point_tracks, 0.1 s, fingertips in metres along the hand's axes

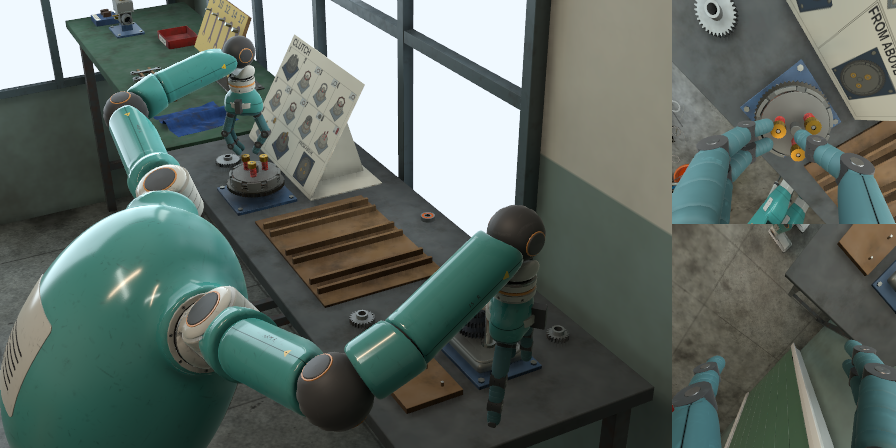R 234 215 1336, 4 87 49, 37 -47 80, 126, tips 0 -75 146, 12 74 147, -12 74 147. L -208 -180 2294, 4 87 48, 97 9 -24, 22, tips 0 20 145, 12 -20 147, -12 -19 146. Base. Camera 1070, -4 -87 -49
0: (510.3, 307.9, 1.276)
1: (493.2, 413.7, 1.277)
2: (517.5, 349.4, 1.394)
3 thumb: (0.000, -0.075, 0.146)
4 index: (0.012, 0.074, 0.147)
5 middle: (-0.012, 0.074, 0.147)
10: (242.3, 98.7, 2.236)
11: (255.2, 147.0, 2.289)
12: (238.2, 145.7, 2.299)
13 thumb: (0.000, 0.020, 0.145)
14 index: (0.012, -0.020, 0.147)
15 middle: (-0.012, -0.019, 0.146)
base: (0.000, 0.000, 0.000)

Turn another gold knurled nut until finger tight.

0: (510.5, 307.8, 1.276)
1: (493.3, 413.6, 1.277)
2: (517.7, 349.3, 1.394)
10: (240.6, 102.7, 2.241)
11: (253.8, 150.0, 2.298)
12: (236.0, 150.3, 2.301)
15 middle: (-0.012, -0.020, 0.147)
base: (0.000, 0.000, -0.001)
